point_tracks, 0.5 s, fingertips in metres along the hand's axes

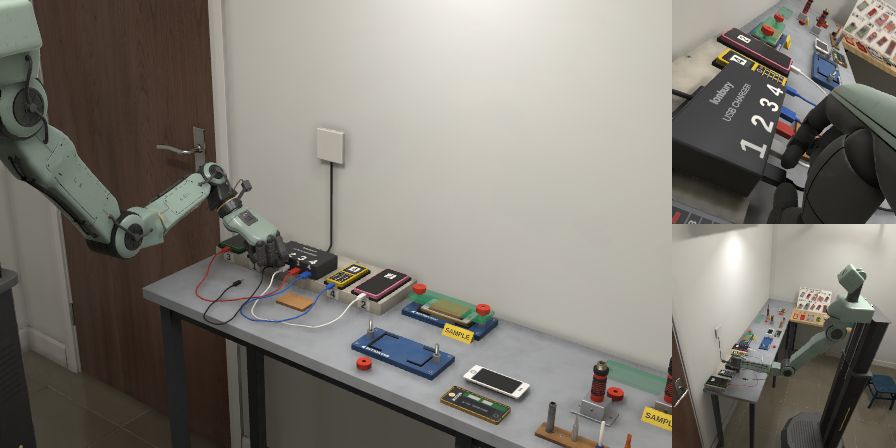R -160 106 2057, 20 89 40, 73 14 -67, 7, tips 18 37 128, 24 73 132, 8 54 76, -13 52 67. Base. Camera 1728, 0 -92 -38
0: (258.2, 222.8, 2.008)
1: (266.3, 265.4, 2.066)
2: (273.8, 267.3, 2.047)
3 thumb: (0.018, 0.037, 0.128)
4 index: (0.024, 0.073, 0.132)
5 middle: (0.008, 0.054, 0.076)
6 ring: (-0.013, 0.052, 0.067)
base: (0.000, 0.000, 0.000)

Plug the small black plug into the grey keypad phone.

0: (248.2, 228.7, 2.000)
1: (261.0, 271.4, 2.054)
2: (269.3, 272.2, 2.034)
3 thumb: (0.022, 0.035, 0.129)
4 index: (0.024, 0.077, 0.131)
5 middle: (0.008, 0.052, 0.089)
6 ring: (-0.013, 0.049, 0.078)
